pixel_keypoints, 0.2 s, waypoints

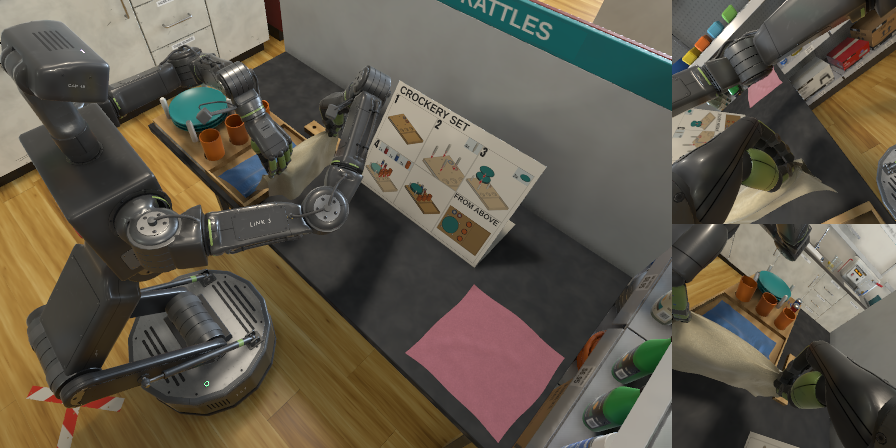R -8 -239 1104, -1 57 82, -69 -60 41, 0, tips 13 45 124, 21 50 126, 4 57 124, -13 48 122, -27 50 110. L -156 -128 1027, 0 58 81, -69 -58 42, 0, tips 16 -39 123, 21 -52 125, 4 -48 126, -13 -47 122, -27 -49 109. Base. Camera 1753, 0 -57 -82

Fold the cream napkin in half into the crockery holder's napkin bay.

R497306499500366499494360499t505517493i499488495m500499500r500501500l500500500 L429366499434418499439424499t501488496i499507497m501506497r500500500l500500500 B500499500
